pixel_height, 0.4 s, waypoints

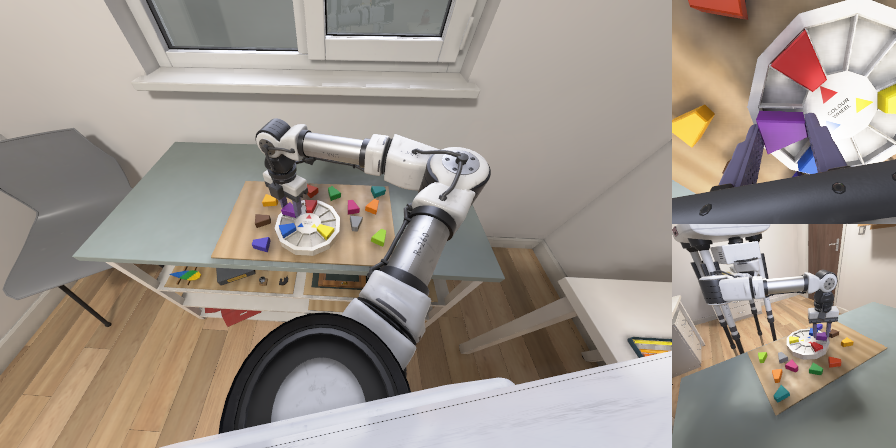R -133 491 447, -1 100 0, 83 0 -55, 42. Camera 555, 0 79 62, 100 0 0

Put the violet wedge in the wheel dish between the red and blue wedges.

R291210052500498500516
